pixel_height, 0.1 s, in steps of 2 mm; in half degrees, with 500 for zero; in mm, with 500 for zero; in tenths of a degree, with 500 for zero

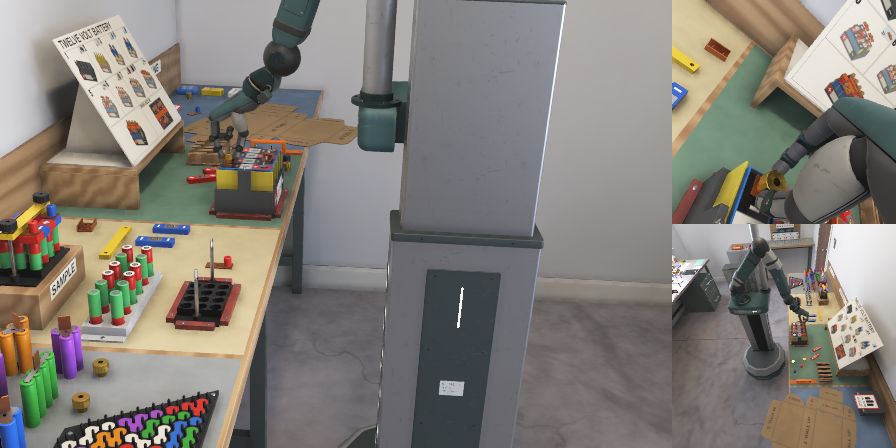R -211 478 1571, 0 100 1, -97 0 24, 9, tips 16 29 124, 15 62 126, 6 45 70. Base. Camera 1431, 1 37 93, 100 -4 0

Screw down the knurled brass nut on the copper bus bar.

R227152477500500500505t500497500i500504500m500500499
